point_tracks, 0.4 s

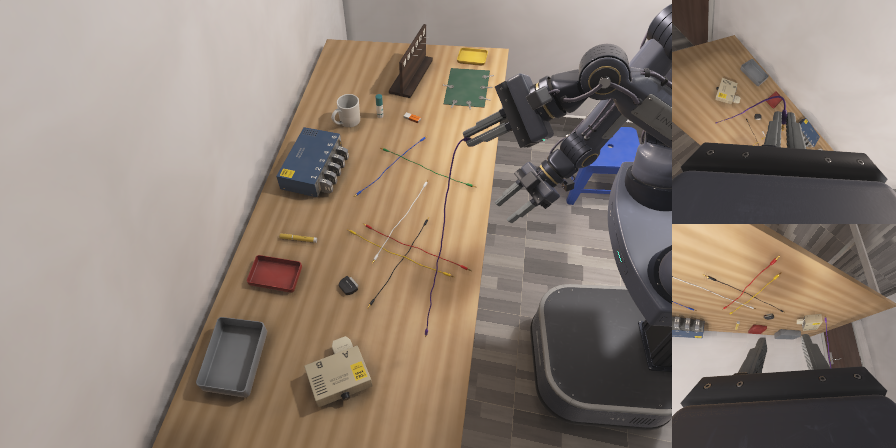R 437 -36 1357, -65 63 43, 32 73 -60, 50. L 240 -153 930, -73 34 59, -35 -93 11, 7. Base. Camera 1372, -12 -58 -80
0: (543.6, 177.5, 1.305)
1: (498.6, 199.2, 1.378)
2: (512.6, 218.8, 1.336)
10: (537.2, 103.4, 0.858)
11: (469.0, 128.9, 0.931)
12: (474.7, 142.9, 0.928)
base: (0.000, 0.000, 0.000)

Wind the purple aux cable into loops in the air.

0: (544.7, 178.6, 1.302)
1: (499.1, 200.3, 1.373)
2: (513.5, 220.0, 1.331)
10: (525.1, 114.9, 0.862)
11: (457.3, 140.3, 0.929)
12: (457.7, 147.9, 0.916)
